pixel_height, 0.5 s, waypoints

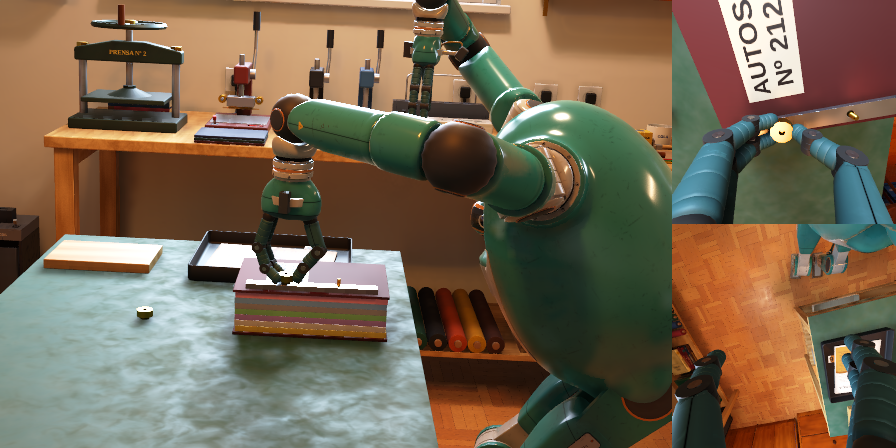R 189 257 1961, 0 100 0, -21 0 -98, 126, tips 0 -75 146, 12 74 147, -12 74 147. L -51 440 1394, -1 100 0, 97 1 -25, 13, tips 0 15 144, 12 -15 146, -12 -15 146. Base. Camera 538, 1 25 97, 100 -5 0

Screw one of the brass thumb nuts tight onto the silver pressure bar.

R421108280 L285271098498626501487t500468480i500525488m500526487 B500500500
